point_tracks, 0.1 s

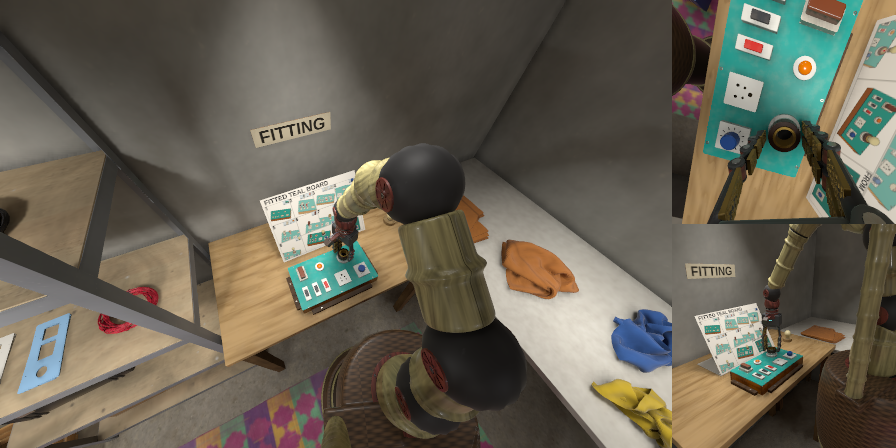R 32 118 934, 0 59 80, -70 -58 42, 58. Base. Camera 914, 0 -60 -80
0: (343.6, 235.6, 0.837)
1: (349.5, 257.4, 0.917)
2: (336.1, 245.6, 0.950)
base: (0.000, 0.000, 0.000)

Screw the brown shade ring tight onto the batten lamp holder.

0: (343.7, 235.6, 0.837)
1: (351.7, 254.2, 0.925)
2: (334.0, 248.6, 0.941)
